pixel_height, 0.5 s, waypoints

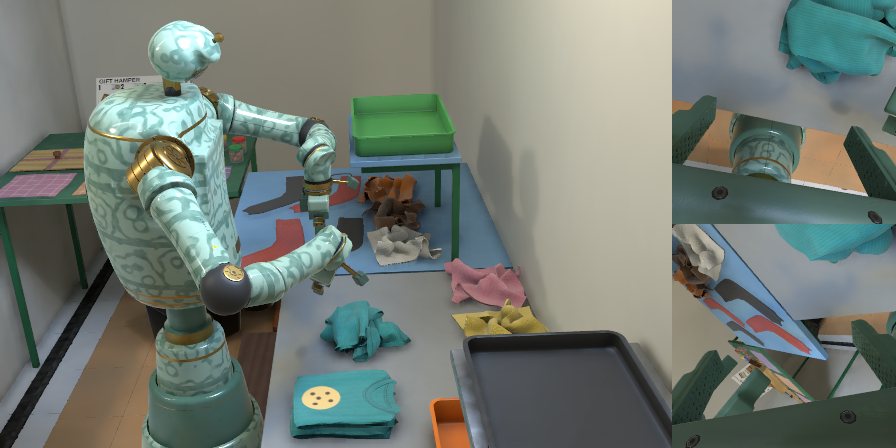R -55 823 1643, -4 61 79, -43 70 -57, 110. L -75 795 1748, 0 100 0, 0 0 -100, 110. Base. Camera 1027, -2 40 92, 100 5 0

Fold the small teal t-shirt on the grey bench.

R323291172443468487500 L320237233 B500500500
